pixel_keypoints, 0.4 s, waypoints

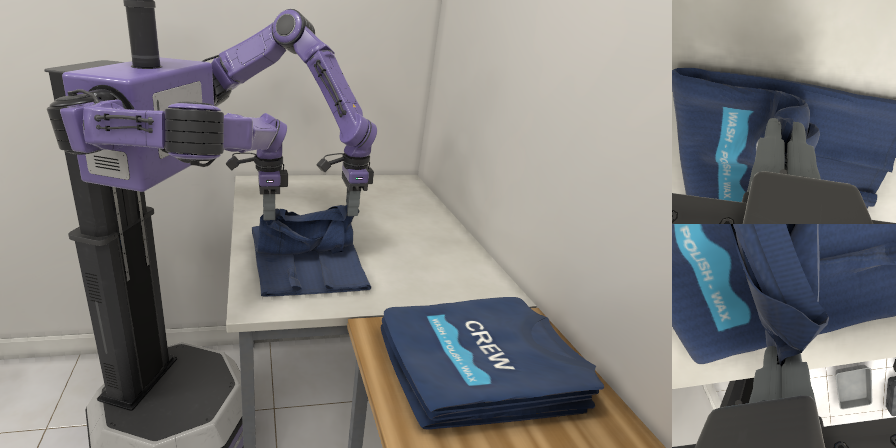R -170 -25 1207, -5 90 44, 18 44 -88, 5. L 43 -37 1257, -6 90 44, 18 44 -88, 7. Base. Camera 638, 6 -90 -44

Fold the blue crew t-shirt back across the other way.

R427423477428489475427493480 L519424462516492466515488461 B500500542
